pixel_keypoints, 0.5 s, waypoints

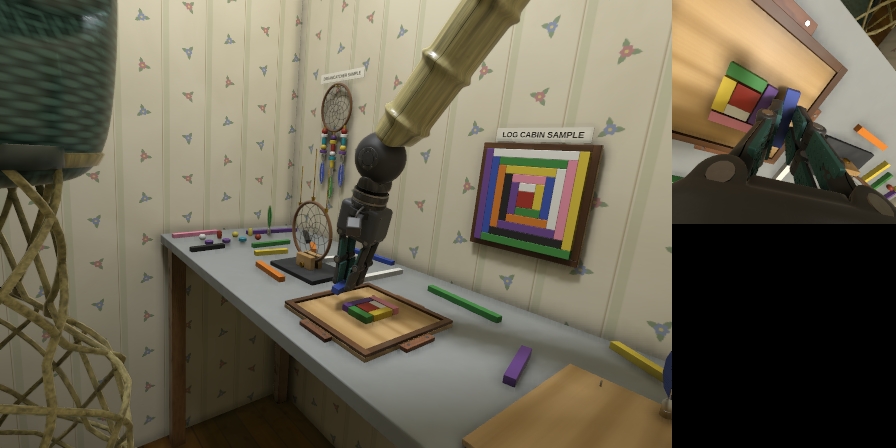R 26 99 693, -21 91 35, -78 -38 50, 15. Camera 289, 8 -98 -18

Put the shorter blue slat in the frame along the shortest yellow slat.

R576519397560613410551604406
